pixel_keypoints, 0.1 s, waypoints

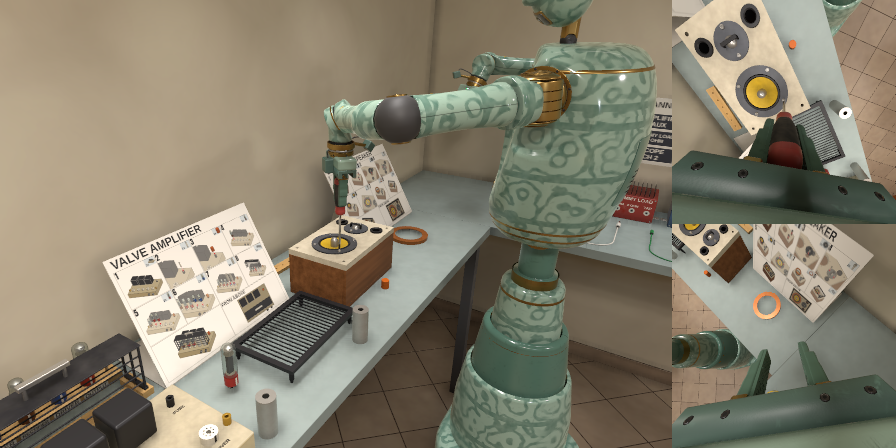R 446 -381 1742, -41 89 19, -39 -36 85, 40. L 11 -65 1251, -1 92 40, 31 38 -87, 29. Base. Camera 735, 0 -92 -40

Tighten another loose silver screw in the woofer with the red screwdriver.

R636296500626345500616341500 L504398502504466512502462492 B500500500
